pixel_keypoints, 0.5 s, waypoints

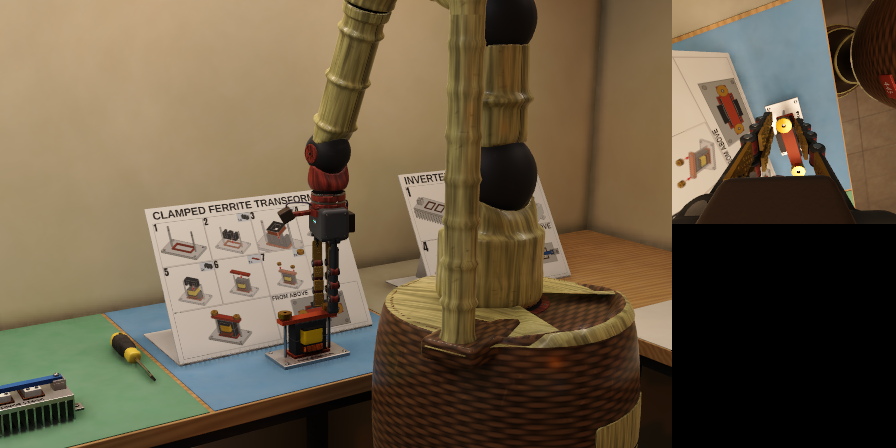R -13 139 1670, 0 97 23, 31 21 -93, 36. Base. Camera 1420, 0 -97 -23

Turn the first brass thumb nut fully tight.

R483499490471589483496596497 B500500500
